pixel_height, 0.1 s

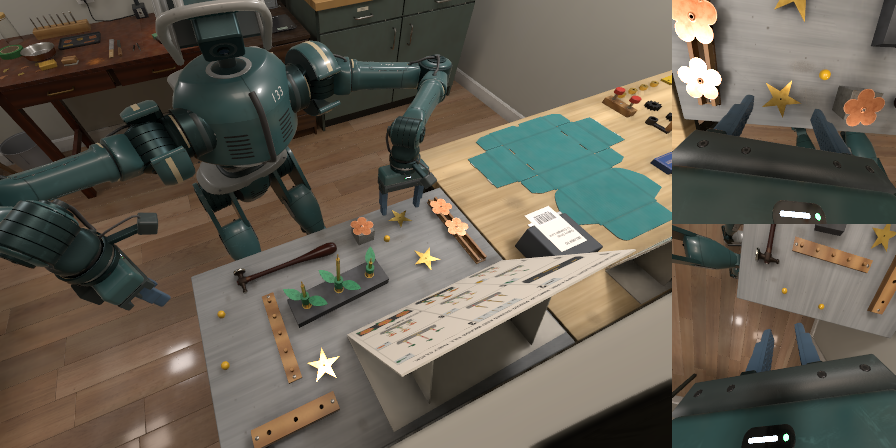R -317 490 238, 12 98 13, 77 -1 -63, 30. L 150 639 545, 4 99 -14, -96 0 -29, 80. Base. Camera 694, -2 79 61, 100 2 0

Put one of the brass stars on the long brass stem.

R155301192500504501500 L399205055 B500500500
